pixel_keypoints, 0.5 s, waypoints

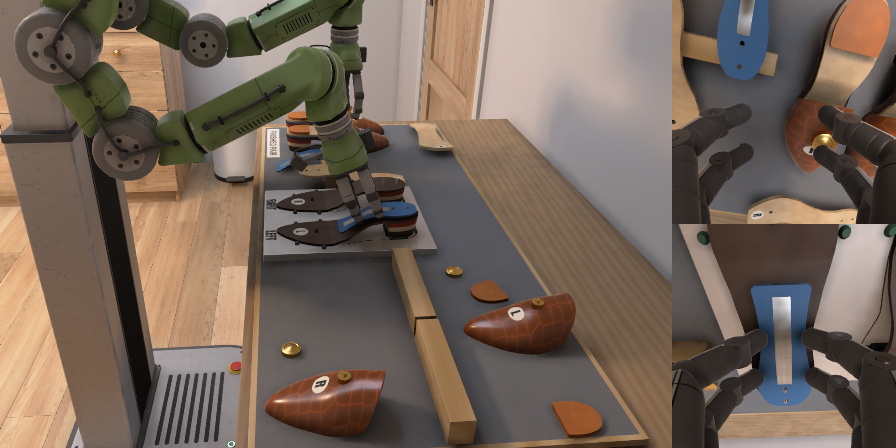R 53 -29 1079, 35 80 49, -8 -49 87, 25, tips 18 -20 146, 18 21 146, -18 25 147, -18 -26 147. L 17 -258 1390, -1 88 48, -28 -46 84, 51, tips 19 34 147, 18 -33 147, -18 -33 147, -18 34 147. Base. Camera 565, 1 -88 -48

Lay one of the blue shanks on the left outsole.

R506389502532492493526465511t500487502i500511501m500507500r500494500 L507247500502319502511336498t500500500i500499500m500500500r500500500 B500500500
